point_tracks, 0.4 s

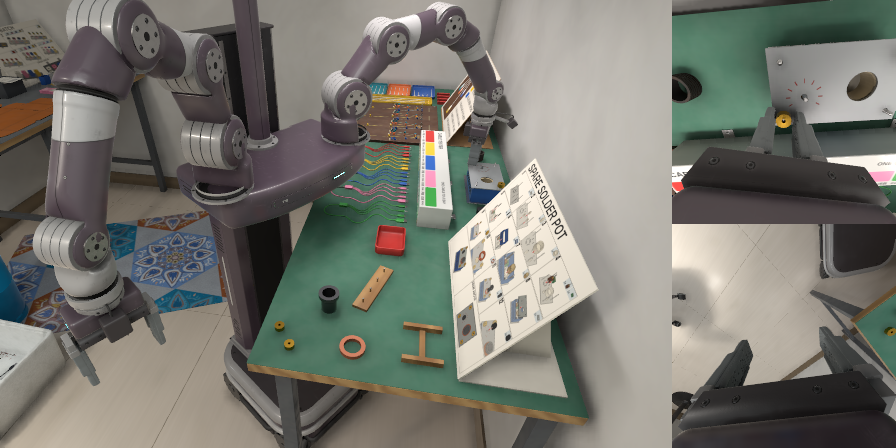R -330 204 643, 0 81 59, 70 -42 58, 94. L 447 -211 1327, -1 81 58, -43 52 -74, 27. Base. Camera 1482, 0 -81 -58
0: (99.7, 299.0, 0.573)
1: (87.0, 375.4, 0.610)
2: (159.6, 331.9, 0.676)
10: (480.5, 122.7, 1.257)
11: (471.4, 161.0, 1.310)
12: (473.9, 155.2, 1.344)
base: (0.000, 0.000, 0.000)

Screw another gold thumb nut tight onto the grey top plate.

0: (99.6, 299.2, 0.573)
1: (87.1, 375.6, 0.610)
2: (159.6, 332.0, 0.676)
10: (480.5, 122.8, 1.257)
11: (472.1, 159.4, 1.320)
12: (473.2, 156.8, 1.334)
base: (0.000, 0.000, 0.001)
